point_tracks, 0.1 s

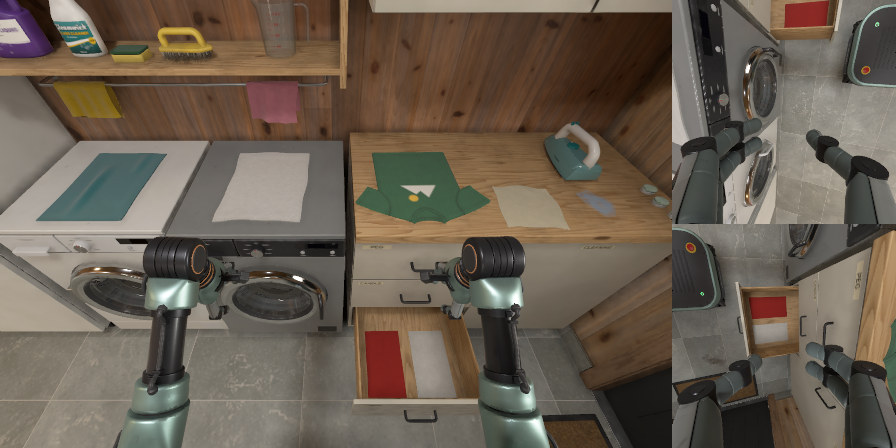R 248 160 671, 0 45 89, 0 -89 45, 47, tips 0 -33 145, 12 32 147, -12 32 146. L -252 161 669, 0 45 89, 1 89 -45, 48, tips 0 33 146, 12 -32 147, -12 -32 147. Base. Head 0 48. Camera 1589, 0 -67 -74
0: (462.5, 277.6, 0.564)
1: (444.7, 307.2, 0.655)
2: (439.8, 278.2, 0.686)
3: (0.000, -0.033, 0.145)
4: (0.012, 0.032, 0.147)
5: (-0.012, 0.032, 0.146)
10: (205.1, 277.9, 0.562)
11: (223.4, 307.8, 0.654)
12: (228.3, 278.3, 0.684)
13: (0.000, 0.033, 0.146)
14: (0.012, -0.032, 0.147)
15: (-0.012, -0.032, 0.147)
base: (0.000, 0.000, 0.000)
head: (-0.002, 0.837)

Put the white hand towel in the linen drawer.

0: (462.4, 277.7, 0.564)
1: (444.8, 307.4, 0.655)
2: (439.8, 278.2, 0.686)
4: (0.012, 0.032, 0.146)
10: (204.9, 278.0, 0.562)
11: (223.4, 307.8, 0.654)
12: (228.2, 278.3, 0.684)
base: (0.014, 0.053, 0.002)
